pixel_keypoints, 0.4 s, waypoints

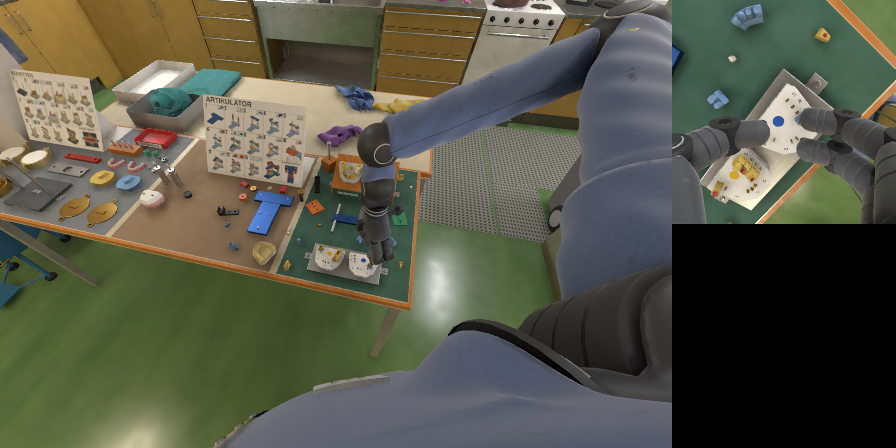R 107 76 818, 5 62 78, 35 72 -59, 24, tips 0 -24 159, 15 23 160, -15 23 160. Base. Head -20 52. Camera 779, 0 -61 -79

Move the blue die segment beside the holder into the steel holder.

R528482520523512518535521529t500500500i500500500m500500500 B500500500
